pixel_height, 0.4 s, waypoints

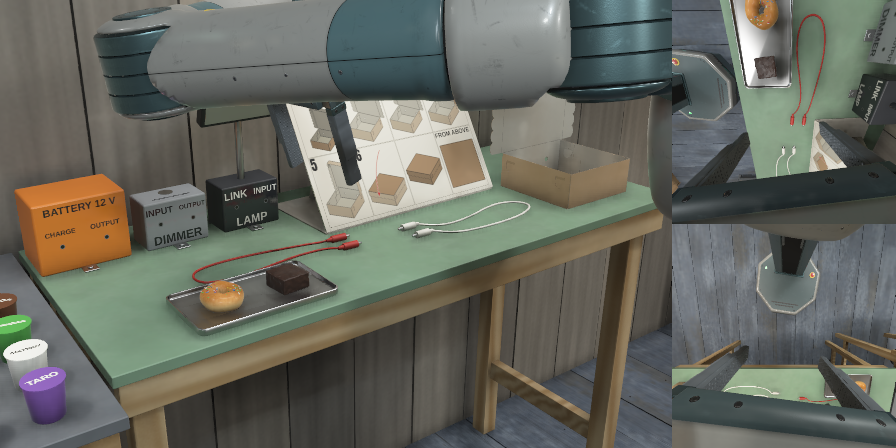R 287 189 979, 0 100 0, -90 0 -43, 128. L -27 353 1150, 24 96 18, -66 2 75, 128. Base. Camera 522, -1 36 93, 100 2 0

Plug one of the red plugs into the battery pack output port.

R563078332 L324161173501503503500 B500500500
